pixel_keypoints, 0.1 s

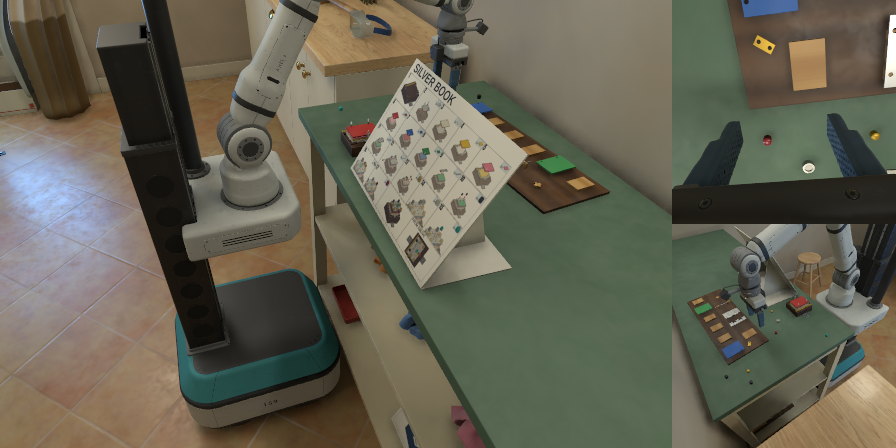R 296 -380 1293, 2 77 64, 36 59 -72, 69. Base. Camera 1506, -1 -77 -64

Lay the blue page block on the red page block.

R627232525612288523630306524
